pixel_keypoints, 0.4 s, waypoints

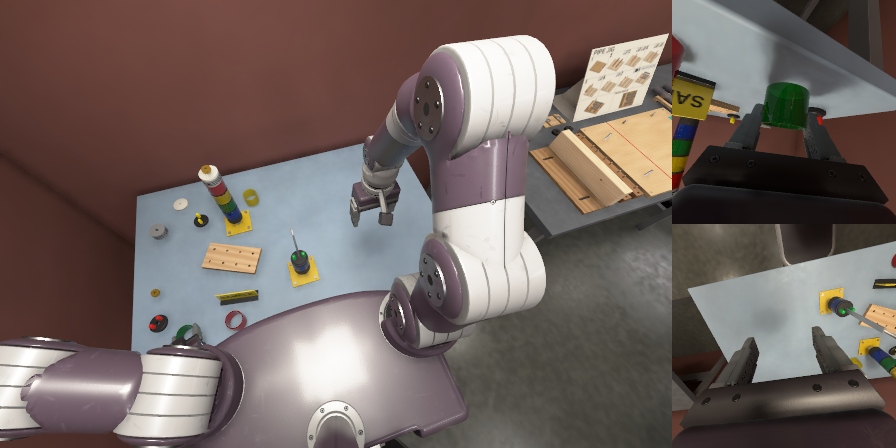R 87 -20 708, 0 49 87, -95 26 -15, 76. L -471 348 888, -45 -21 87, -81 51 -30, 57. Base. Camera 997, 0 -50 -87

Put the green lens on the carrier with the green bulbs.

R539443500551479500516494500 L342648397343613425366603411 B500500500
